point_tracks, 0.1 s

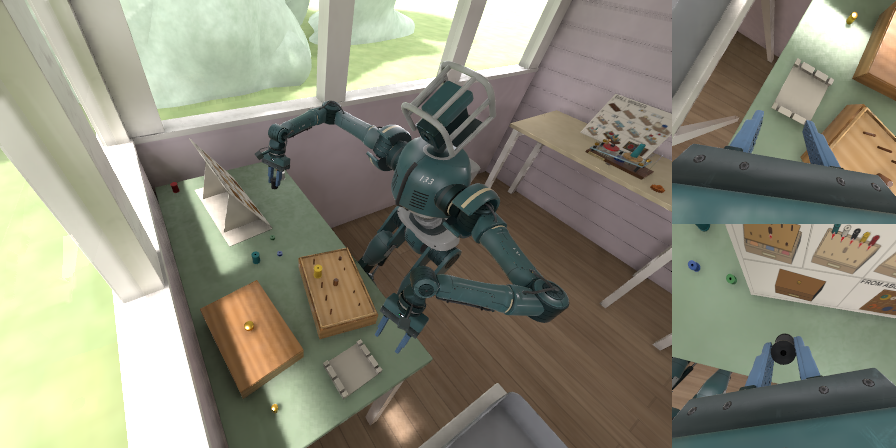R -261 -180 1281, -19 81 56, -85 -42 33, 29. L 145 316 824, -33 84 43, -75 -51 42, 56. Base. Camera 949, 8 -71 -70
0: (275.6, 154.0, 1.215)
1: (277.9, 182.7, 1.273)
2: (269.0, 178.4, 1.289)
10: (407.2, 307.1, 0.773)
11: (376.9, 329.6, 0.840)
12: (399.7, 348.3, 0.808)
base: (0.000, 0.000, 0.000)

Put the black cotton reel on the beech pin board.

0: (279.9, 160.5, 1.184)
1: (279.8, 188.5, 1.247)
2: (275.7, 186.7, 1.253)
